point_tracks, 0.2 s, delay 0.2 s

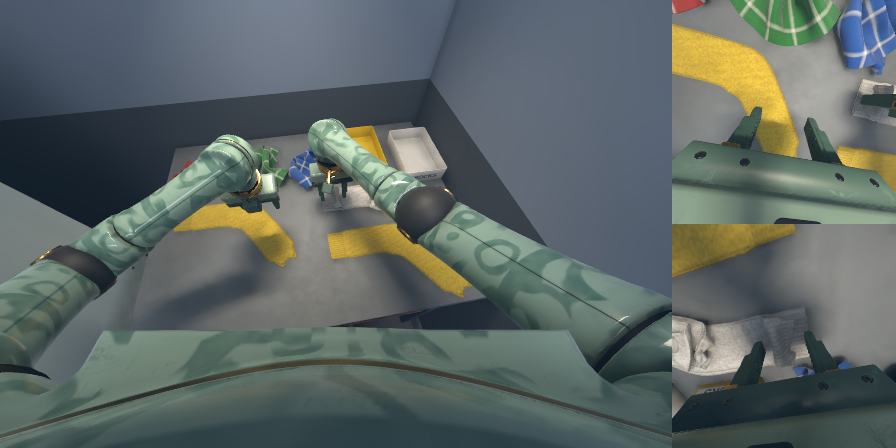R -8 -89 688, 5 51 86, -99 16 -4, 55. L -188 -47 578, -5 26 96, 98 -15 9, 60. Base. Head 0 60. Camera 1384, 0 -50 -87
0: (329.7, 165.4, 0.584)
1: (344.4, 191.9, 0.689)
2: (320.1, 195.8, 0.686)
10: (246.4, 185.0, 0.462)
11: (277.6, 202.5, 0.581)
12: (246.2, 207.1, 0.574)
base: (0.000, 0.000, 0.000)
head: (-0.001, 1.049)

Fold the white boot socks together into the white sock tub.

0: (329.7, 170.6, 0.598)
1: (344.1, 195.5, 0.703)
2: (320.4, 199.3, 0.700)
10: (246.5, 185.1, 0.462)
11: (277.7, 202.6, 0.581)
12: (246.3, 207.1, 0.574)
